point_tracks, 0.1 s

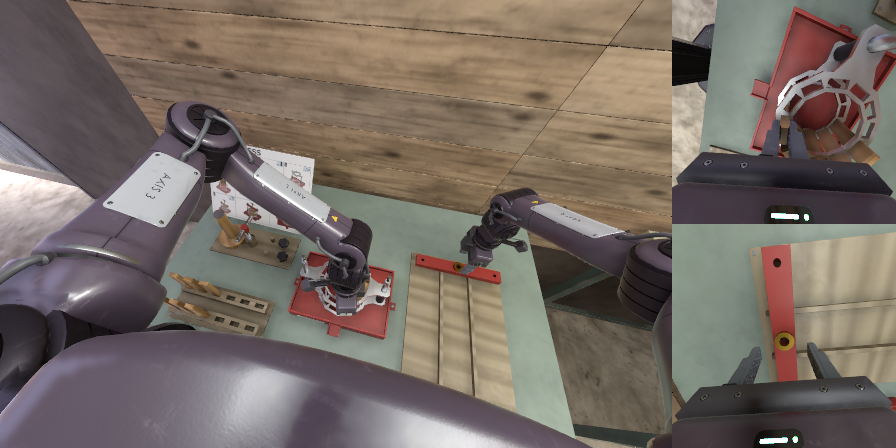R 418 119 780, 0 58 82, -25 79 -56, 66. L 25 211 658, 1 57 82, -1 -82 57, 11. Base. Camera 792, 0 -58 -82
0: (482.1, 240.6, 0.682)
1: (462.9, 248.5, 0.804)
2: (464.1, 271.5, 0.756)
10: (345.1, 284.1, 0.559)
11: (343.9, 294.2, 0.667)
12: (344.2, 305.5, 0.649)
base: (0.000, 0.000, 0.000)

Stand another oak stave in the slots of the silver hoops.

0: (482.0, 240.6, 0.682)
1: (462.9, 248.5, 0.804)
2: (464.1, 271.5, 0.756)
10: (345.0, 284.1, 0.559)
11: (343.7, 291.0, 0.672)
12: (344.2, 309.2, 0.644)
